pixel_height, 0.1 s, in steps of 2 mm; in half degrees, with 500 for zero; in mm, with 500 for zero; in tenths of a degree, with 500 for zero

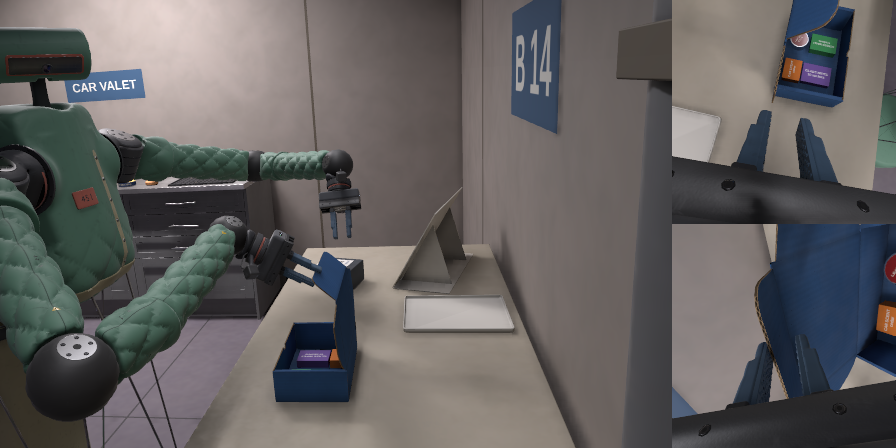R -80 424 1183, 86 51 4, -51 86 5, 24. L -11 409 1461, 0 82 -58, -99 8 10, 26. Base. Camera 1497, -2 25 97, 100 7 0

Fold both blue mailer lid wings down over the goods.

R311269546511498530500 L341232544500500500500 B500500499
